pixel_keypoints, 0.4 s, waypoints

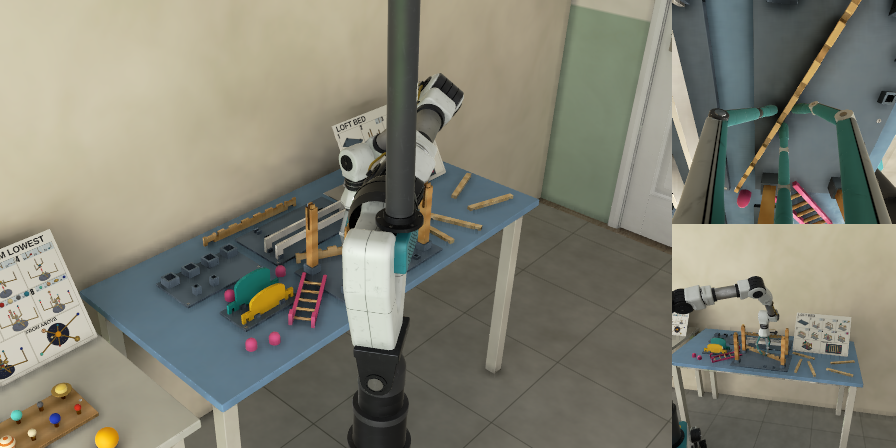R 56 66 2348, 0 85 52, 35 49 -80, 26, tips 0 -18 198, 17 10 200, -17 10 200. Base. Camera 1296, 0 -85 -52

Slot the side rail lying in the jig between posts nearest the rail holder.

R518480500516528498519535502t500515498i499499500m501499500 B500500500
